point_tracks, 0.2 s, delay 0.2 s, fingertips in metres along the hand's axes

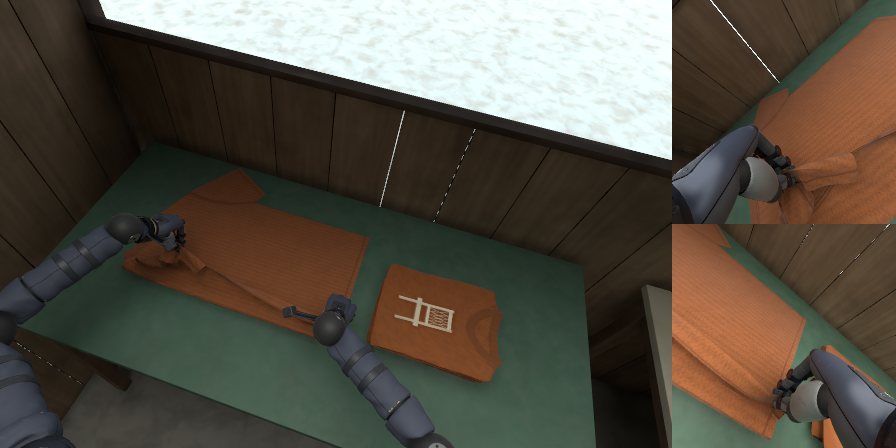R -12 261 1081, -7 60 80, 30 -75 59, 0, tips 15 38 125, 22 51 126, 6 51 126, -12 47 122, -28 49 110. L -445 57 1130, -7 59 80, -39 72 -57, 0, tips 15 -37 124, 21 -50 126, 4 -49 125, -12 -47 122, -28 -49 110. Base. Camera 1078, 7 -60 -80
0: (334.0, 299.3, 0.985)
1: (329.6, 322.4, 1.075)
2: (331.9, 315.9, 1.086)
3 thumb: (0.015, 0.038, 0.125)
4 index: (0.022, 0.051, 0.126)
5 middle: (0.006, 0.051, 0.126)
6 ring: (-0.012, 0.047, 0.122)
7 little: (-0.028, 0.049, 0.110)
10: (166.7, 217.4, 1.034)
11: (175.9, 245.7, 1.124)
12: (180.3, 240.4, 1.136)
13 thumb: (0.015, -0.037, 0.124)
14 index: (0.021, -0.050, 0.126)
15 middle: (0.004, -0.049, 0.125)
16 ring: (-0.012, -0.047, 0.122)
17 little: (-0.028, -0.049, 0.110)
base: (0.000, 0.000, 0.000)

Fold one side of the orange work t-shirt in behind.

0: (334.8, 298.0, 1.003)
1: (330.5, 320.8, 1.093)
2: (332.7, 314.3, 1.104)
3 thumb: (0.022, 0.085, 0.097)
4 index: (0.018, 0.024, 0.111)
5 middle: (0.005, 0.038, 0.118)
7 little: (-0.028, 0.050, 0.110)
10: (175.8, 216.8, 1.079)
11: (183.8, 244.2, 1.169)
12: (188.2, 239.2, 1.180)
13 thumb: (0.021, -0.082, 0.097)
14 index: (0.018, -0.024, 0.111)
15 middle: (0.005, -0.036, 0.118)
16 ring: (-0.012, -0.048, 0.122)
17 little: (-0.028, -0.048, 0.110)
